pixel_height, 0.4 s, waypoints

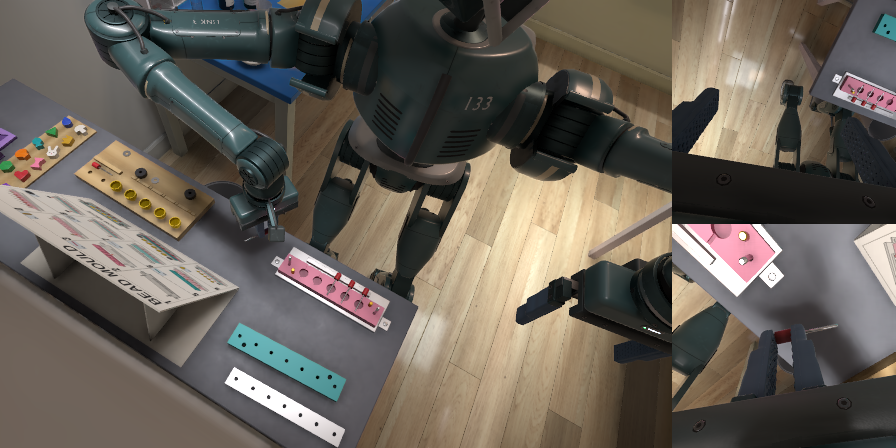R -51 676 363, -1 100 0, -85 0 -52, 14. L 337 415 108, 1 100 0, -94 1 35, 110. Base. Camera 773, 11 86 49, 99 -13 0

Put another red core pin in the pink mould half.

R319252088500448499496 L574332359500500500500 B500500500
